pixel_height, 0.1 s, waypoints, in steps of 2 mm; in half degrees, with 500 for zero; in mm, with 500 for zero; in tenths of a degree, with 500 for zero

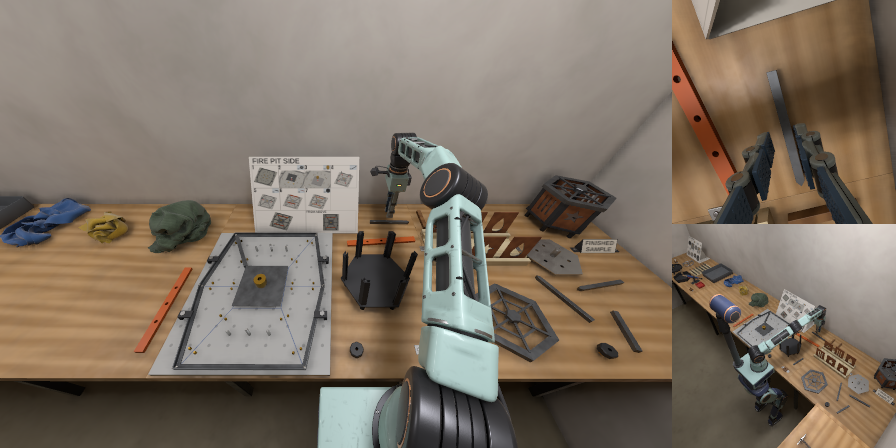R 219 588 705, 0 100 -1, 1 1 100, 26. Base. Camera 1512, 0 69 73, 100 0 0

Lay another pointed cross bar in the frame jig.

R389210460500501499500 B500500500
